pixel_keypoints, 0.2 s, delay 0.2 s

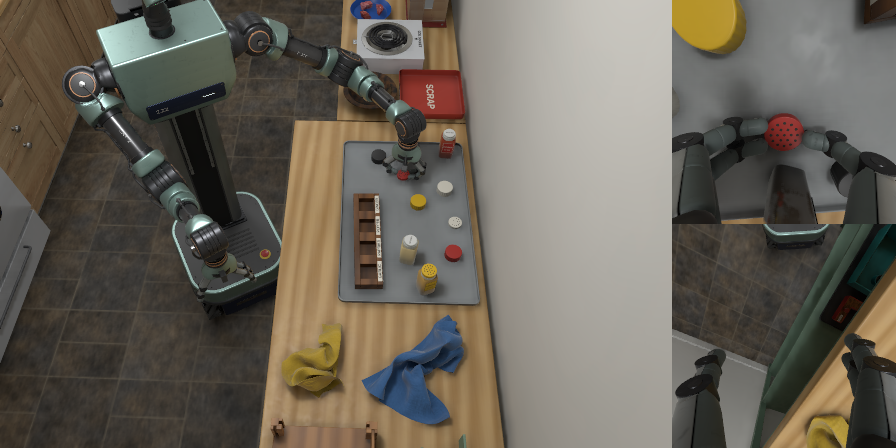R -296 168 1518, 1 55 83, 90 -38 24, 126, tips 0 -75 146, 12 74 147, -12 74 147. L 218 -159 1821, 1 56 83, -98 -17 13, 33, tips 0 26 130, 12 -23 131, -12 -24 131. Base. Camera 2309, -1 -55 -83

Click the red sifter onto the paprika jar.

R382558500365607500415575500 L583360469573398469585399472t500494498i500504499m500505499 B500500500
